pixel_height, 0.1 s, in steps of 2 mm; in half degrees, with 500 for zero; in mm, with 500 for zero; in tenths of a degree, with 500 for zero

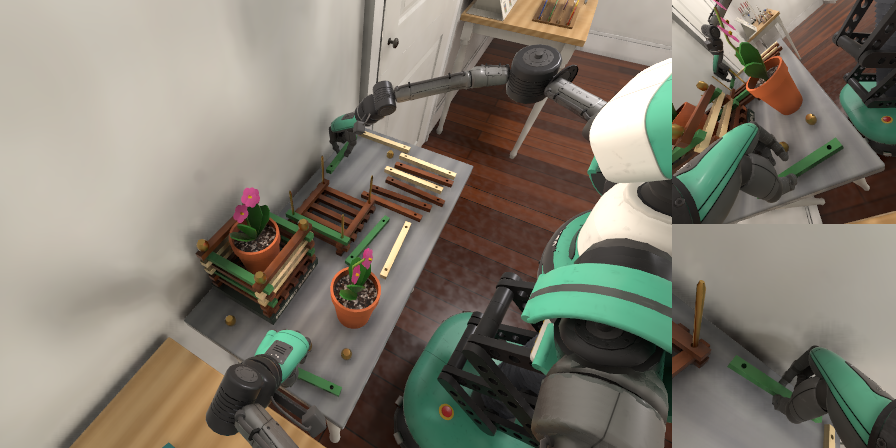R 17 667 788, 0 100 0, -89 0 46, 3, tips 15 33 124, 16 59 125, 7 44 67, -10 40 58, -21 40 53. L -73 672 181, 0 100 -1, -39 -1 -92, 11, tips 15 -29 124, 15 -65 125, 6 -43 74, -10 -40 66, -21 -39 60. Base. Camera 1514, 0 79 61, 100 0 0

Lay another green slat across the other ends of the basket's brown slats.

R341149434500484500497t502518494i503482493m500500497r500501498l500501498 L296367421500500500501t500500500i500499500m500499500r500500500l500500499 B500500500
